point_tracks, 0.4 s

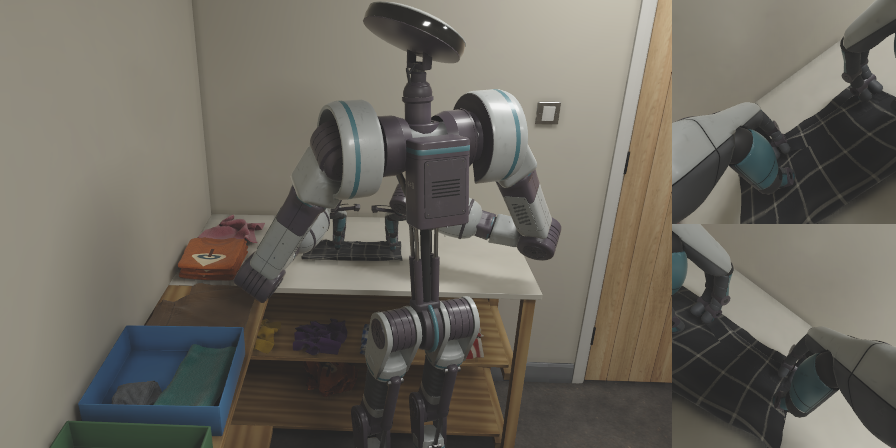R 204 69 2259, 0 91 41, -2 -41 91, 27, tips 22 34 154, 30 81 154, 6 81 154. L 9 64 2273, 1 92 40, -12 40 -91, 26, tips 21 -34 153, 30 -81 154, 6 -81 154. Base. Camera 1815, 0 -91 -41
0: (392.3, 211.7, 2.209)
1: (391.8, 244.9, 2.238)
2: (390.5, 239.2, 2.280)
3: (0.022, 0.034, 0.154)
4: (0.030, 0.081, 0.154)
5: (0.006, 0.081, 0.154)
10: (337.4, 210.2, 2.225)
11: (336.8, 243.3, 2.252)
12: (338.2, 237.9, 2.294)
13: (0.021, -0.034, 0.153)
14: (0.030, -0.081, 0.154)
15: (0.006, -0.081, 0.154)
base: (0.000, 0.000, 0.000)

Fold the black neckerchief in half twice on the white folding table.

0: (392.2, 215.2, 2.214)
1: (391.8, 248.3, 2.242)
2: (390.5, 242.6, 2.285)
4: (0.030, 0.081, 0.155)
5: (0.006, 0.081, 0.155)
10: (337.3, 213.2, 2.229)
11: (336.7, 246.2, 2.256)
12: (338.1, 240.8, 2.298)
13: (0.021, -0.035, 0.153)
14: (0.030, -0.082, 0.154)
15: (0.006, -0.082, 0.154)
